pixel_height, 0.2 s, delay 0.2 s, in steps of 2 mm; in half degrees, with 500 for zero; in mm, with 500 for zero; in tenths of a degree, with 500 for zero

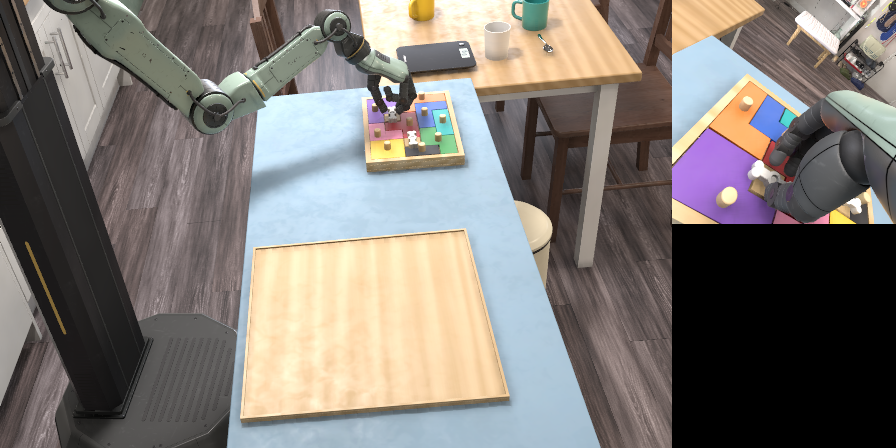R 49 986 1719, 1 100 0, 100 -1 0, 19, tips 20 37 149, 31 75 150, 8 75 150, -13 49 78. Base. Camera 1848, -5 61 79, 100 9 0

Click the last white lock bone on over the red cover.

R390104432500500501496t499503500i499496500m500497500r499500502
